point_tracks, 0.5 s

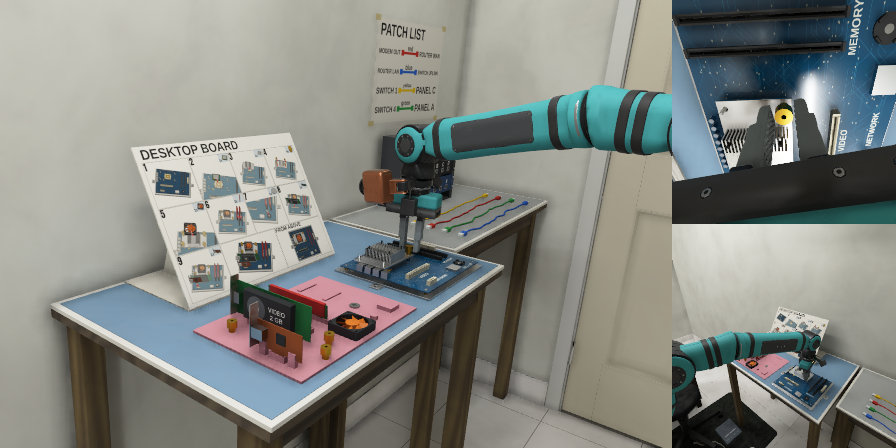R 163 47 1230, -6 96 28, 90 17 -40, 21. Base. Camera 1225, 6 -96 -28
0: (414.1, 191.2, 1.196)
1: (400.1, 242.3, 1.238)
2: (417.6, 245.8, 1.222)
base: (0.000, 0.000, 0.000)

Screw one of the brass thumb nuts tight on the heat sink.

0: (413.8, 191.2, 1.197)
1: (400.9, 244.9, 1.221)
2: (416.2, 243.2, 1.239)
